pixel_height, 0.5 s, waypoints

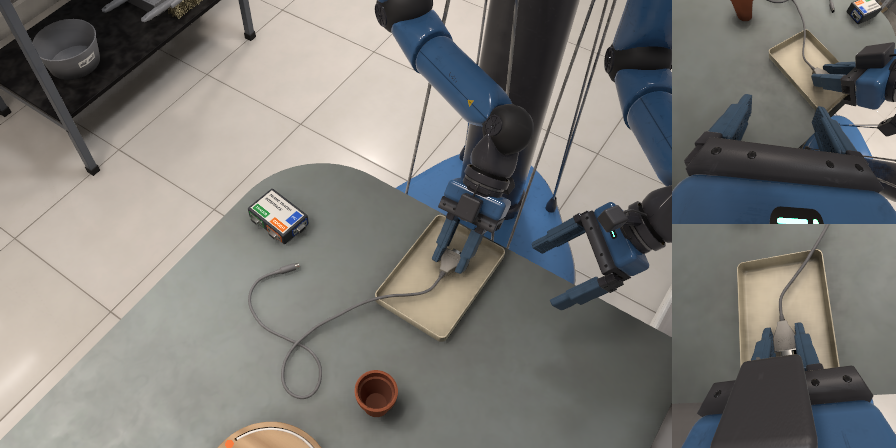R 142 935 574, -37 74 -56, -83 0 55, 31. L 275 862 502, -73 68 -8, -11 0 99, 86. Camera 958, -4 82 57, 100 5 0

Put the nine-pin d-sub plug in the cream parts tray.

R450258022500500500519 L552272096
